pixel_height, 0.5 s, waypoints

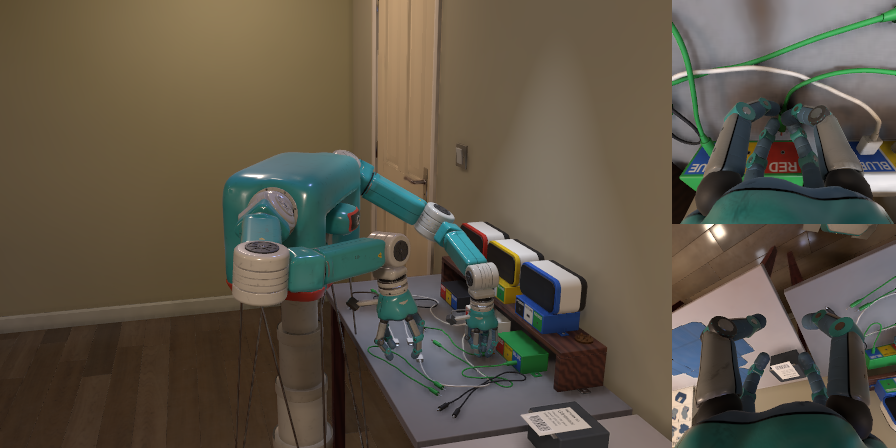R 130 601 1195, 16 99 -2, 82 -12 56, 55, tips 0 -34 123, 34 0 123, 0 34 123, -34 0 123. L 382 799 1571, 5 100 3, -85 3 53, 7, tips 0 5 116, 15 0 123, 0 -16 127, -12 0 127. Base. Camera 816, 0 27 96, 100 1 0

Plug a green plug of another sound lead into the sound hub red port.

Rt500499500i500500500m500500500r500500500 L481350017500500500499t500514506i505500500m499510496r510500496 B500500500
